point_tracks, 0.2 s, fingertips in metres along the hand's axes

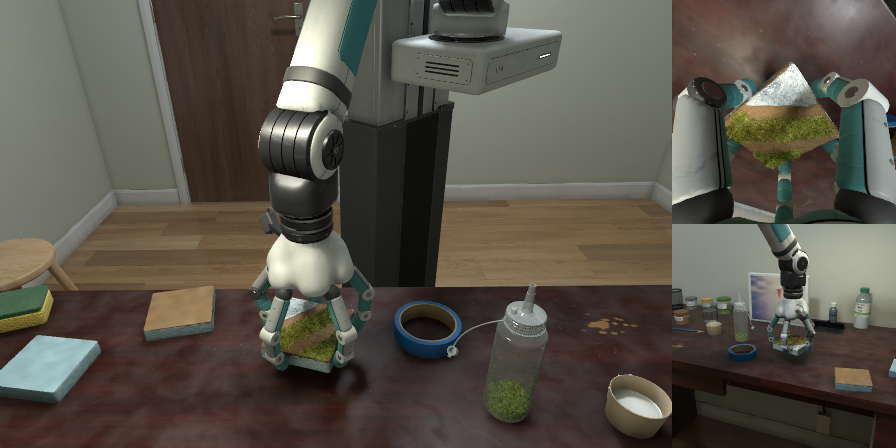R -29 138 589, 2 87 48, 95 14 -29, 99, tips 0 -60 147, 56 -19 147, 32 46 147, -31 45 147, -56 -19 147. Camera 1208, -2 -87 -48
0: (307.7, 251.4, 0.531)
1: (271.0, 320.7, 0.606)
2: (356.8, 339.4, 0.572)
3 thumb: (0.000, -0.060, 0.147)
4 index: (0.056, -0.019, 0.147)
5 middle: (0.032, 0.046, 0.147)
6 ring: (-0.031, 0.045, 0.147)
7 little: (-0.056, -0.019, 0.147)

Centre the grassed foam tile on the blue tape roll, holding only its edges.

0: (340.7, 227.4, 0.547)
1: (305.9, 299.1, 0.620)
2: (380.5, 313.0, 0.591)
3 thumb: (0.000, -0.058, 0.147)
4 index: (0.046, -0.015, 0.146)
5 middle: (0.032, 0.039, 0.146)
6 ring: (-0.031, 0.038, 0.146)
7 little: (-0.047, -0.015, 0.146)
